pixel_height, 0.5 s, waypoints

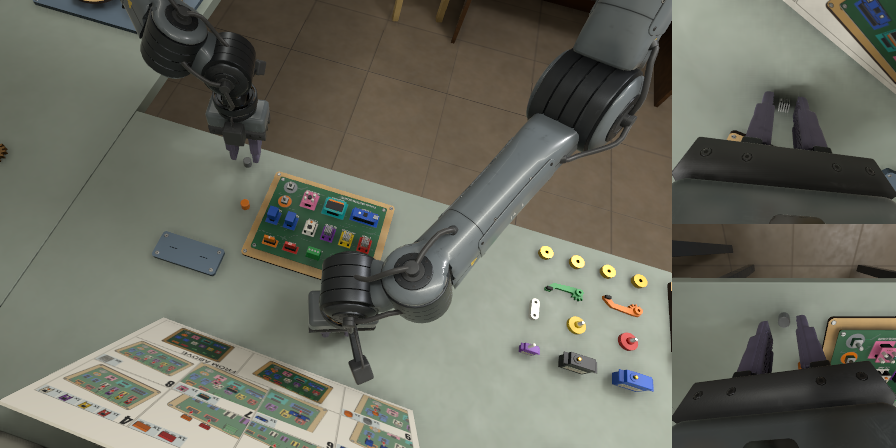R -118 662 476, 0 100 0, 99 0 -11, 31. L 55 685 157, 0 100 0, -100 0 -5, 26. Base. Camera 703, 7 89 45, 100 -8 0

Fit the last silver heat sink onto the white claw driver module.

R244151041 L336326016499500500474 B500500500
